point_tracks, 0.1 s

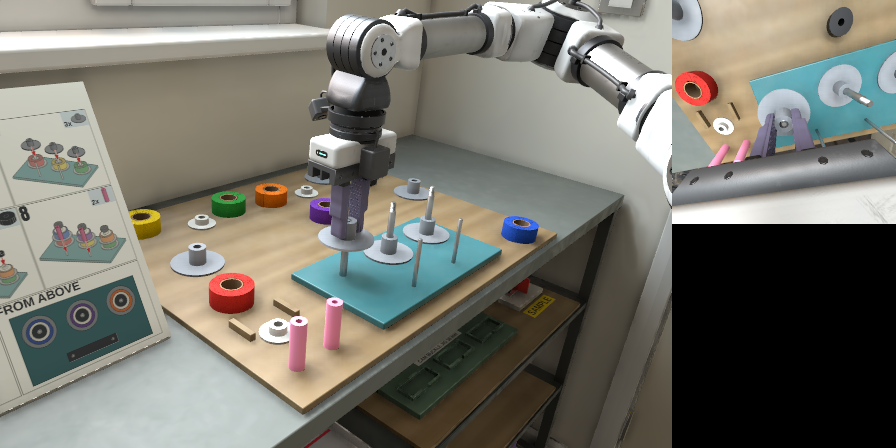R 15 1 744, -7 91 42, 69 -26 68, 22. Base. Camera 404, 7 -91 -41
0: (354.2, 134.1, 0.694)
1: (335.4, 227.8, 0.730)
2: (357.1, 219.6, 0.758)
base: (0.000, 0.000, 0.000)

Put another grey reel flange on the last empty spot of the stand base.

0: (352.7, 151.6, 0.703)
1: (336.6, 242.4, 0.742)
2: (353.4, 235.6, 0.764)
